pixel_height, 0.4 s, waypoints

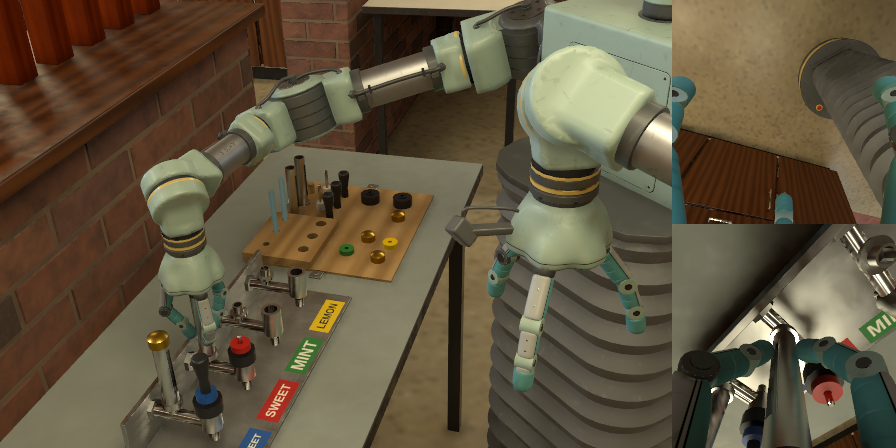R -249 736 953, 1 100 1, 100 -1 -8, 21, tips 0 -18 146, 17 9 147, -16 9 147. L 179 496 620, 0 100 0, -50 0 87, 142, tips 0 82 147, 71 -41 147, -71 -41 147. Base. Camera 849, -3 51 86, 100 6 0

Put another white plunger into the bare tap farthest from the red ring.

R194268218500501500516t500492500i506504500m493504500 L550325354 B500500500
